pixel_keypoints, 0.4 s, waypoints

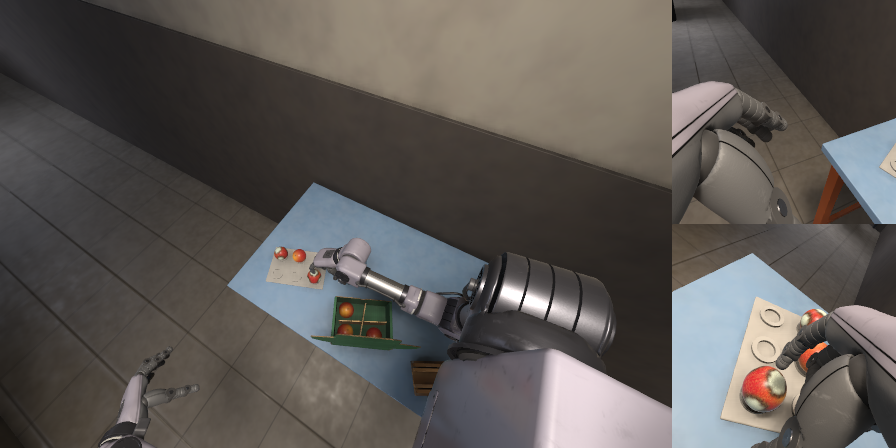R -43 184 900, -1 61 79, -92 -31 22, 45, tips 15 5 124, 24 87 126, 5 44 74, -11 40 66, -27 38 59. L -378 354 583, 36 3 93, 79 51 -33, 96, tips 15 12 123, 26 -105 124, 5 -106 125, -16 -106 122, -40 -102 103. Base. Head -60 58. Camera 980, 0 -52 -85

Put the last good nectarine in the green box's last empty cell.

R456509568466542560455523576t500500500i500500500m500500499r500500500l500500500 L284766500358744500330692500t500500500i500500500m500500500 B500500500
